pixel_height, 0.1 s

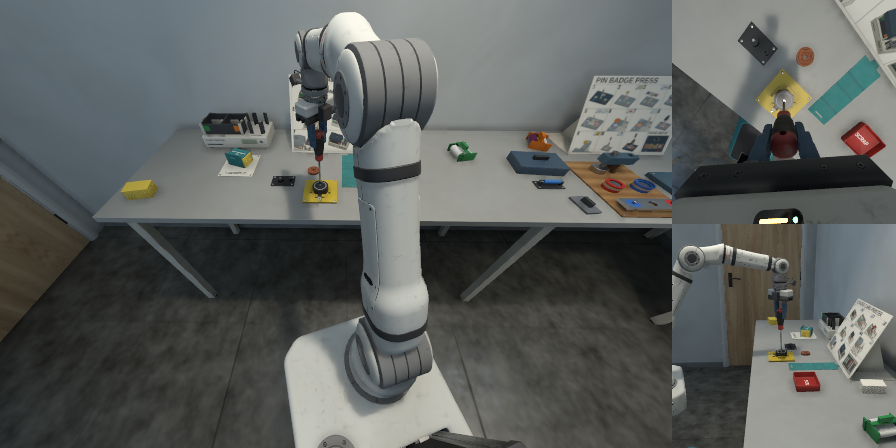R -55 357 635, -1 100 2, 68 -1 74, 31. Base. Camera 566, 0 76 65, 100 0 0

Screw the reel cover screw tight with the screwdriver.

R317140209501440499469 B500500500
